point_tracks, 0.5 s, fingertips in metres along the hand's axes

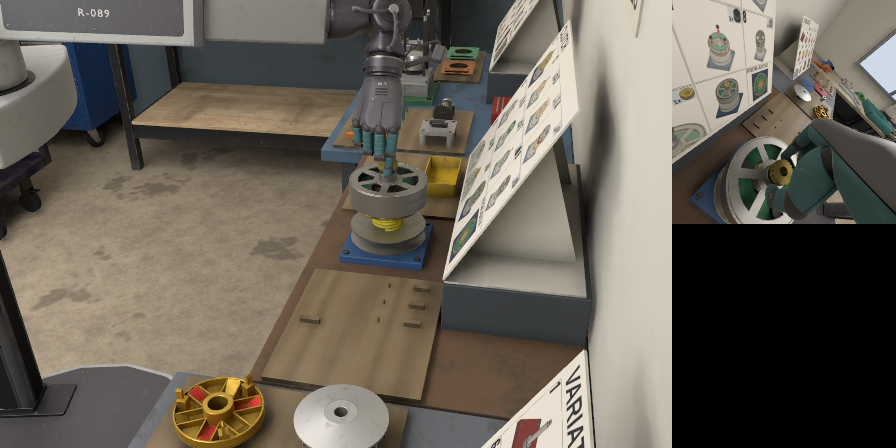R 87 -101 1174, 5 82 57, -17 57 -80, 19, tips 16 21 122, 15 74 123, 6 36 87, -9 31 78, -18 32 70. Base. Camera 660, -4 -87 -50
0: (387.9, 93.1, 1.105)
1: (389.7, 155.0, 1.189)
2: (387.0, 167.0, 1.158)
3 thumb: (0.016, 0.021, 0.122)
4 index: (0.015, 0.074, 0.123)
5 middle: (0.006, 0.036, 0.087)
6 ring: (-0.009, 0.031, 0.078)
7 little: (-0.018, 0.032, 0.070)
base: (0.000, 0.000, 0.000)

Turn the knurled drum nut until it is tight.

0: (392.9, 90.3, 1.112)
1: (378.1, 156.2, 1.185)
2: (398.0, 163.0, 1.166)
5 middle: (0.006, 0.036, 0.086)
